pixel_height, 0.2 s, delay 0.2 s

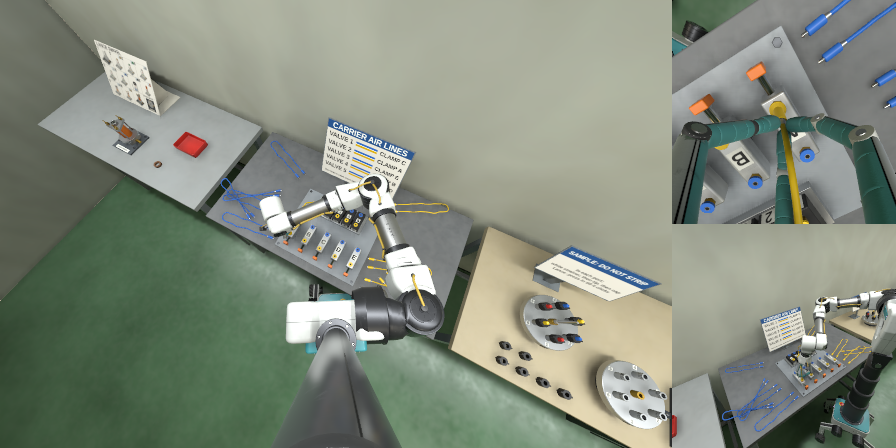R -231 1041 376, 0 100 10, -4 -10 99, 5, tips 0 -11 200, 6 5 200, -6 4 200. Base. Head -2 69. Camera 1143, 0 93 36, 100 0 0

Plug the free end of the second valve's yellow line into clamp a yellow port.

R288228101500500500515t500521491i475484487m525486487 B500500500
